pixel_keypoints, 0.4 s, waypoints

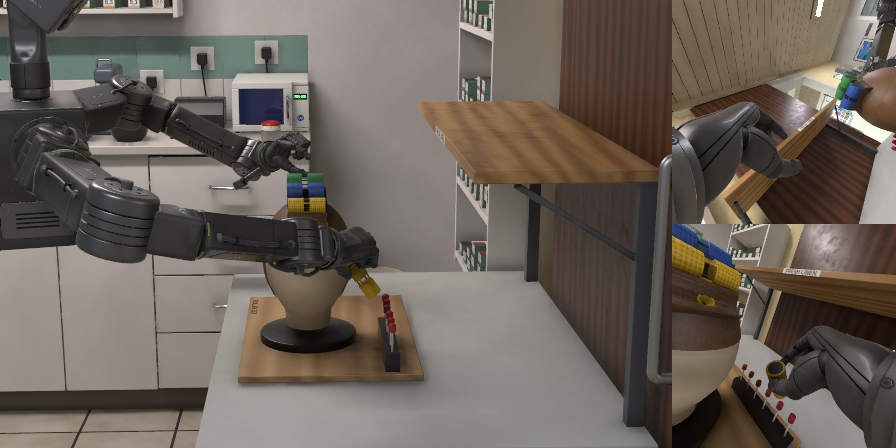R 32 70 1809, 15 60 78, 73 -60 32, 12, tips 13 22 105, 12 56 105, 6 37 55, -8 34 50, -18 35 44. L -60 -118 2235, 72 48 -50, -2 74 67, 21, tips 12 -16 105, 12 -62 105, 6 -37 62, -8 -34 56, -18 -33 50. Camera 661, 0 -97 -23

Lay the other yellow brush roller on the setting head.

R478431496513494495517478493t501506499i501494499m500500500r500500500l501499501 L428371500469423501469397499t500500500i500500500m500500500r500500500l500500500
